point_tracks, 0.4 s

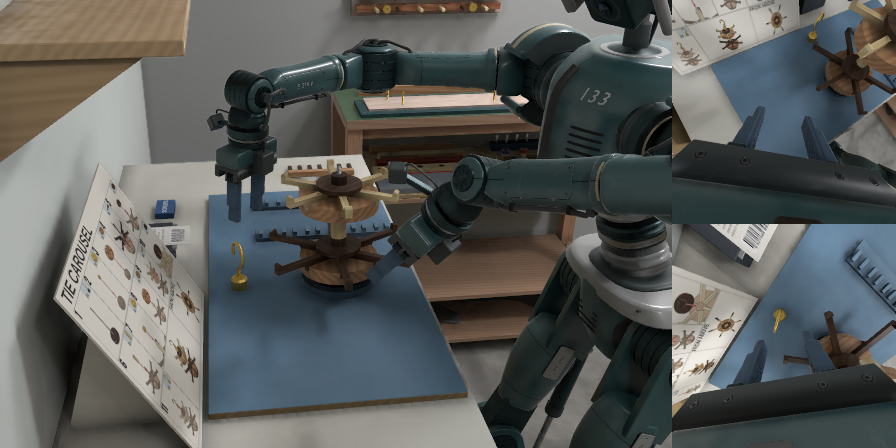R -156 -27 1383, -7 89 45, 52 -35 78, 50. L 74 59 1147, -53 54 66, 56 -36 75, 52. Base. Camera 756, 1 -90 -44
0: (246.3, 142.2, 1.330)
1: (232.0, 214.4, 1.356)
2: (256.9, 200.9, 1.411)
10: (438.2, 218.6, 1.069)
11: (399.4, 254.3, 1.174)
12: (373.3, 274.3, 1.120)
base: (0.000, 0.000, 0.000)

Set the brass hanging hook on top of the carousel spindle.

0: (233.1, 162.8, 1.342)
1: (219.7, 233.3, 1.373)
2: (251.2, 220.8, 1.418)
10: (438.0, 218.7, 1.068)
11: (399.2, 254.4, 1.174)
12: (373.1, 274.4, 1.120)
